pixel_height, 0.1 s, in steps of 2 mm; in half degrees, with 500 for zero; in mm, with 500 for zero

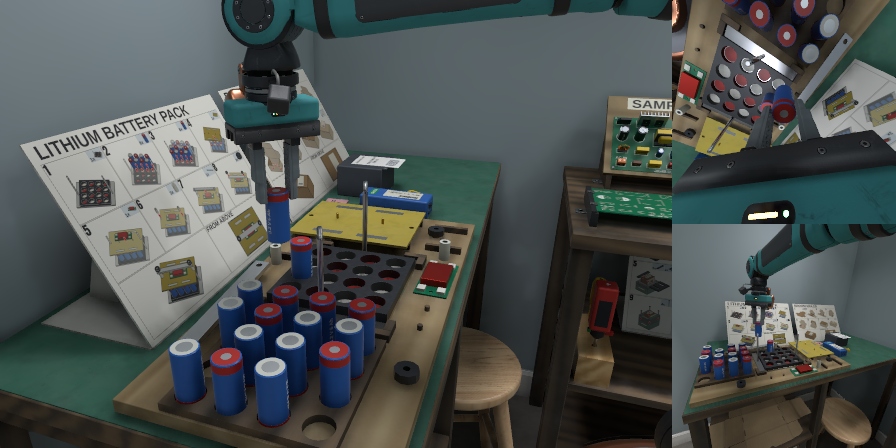R -81 225 663, 0 100 -1, -90 0 -44, 31. Camera 1217, 0 38 92, 100 1 0

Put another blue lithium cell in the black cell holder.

R299175496501500500493
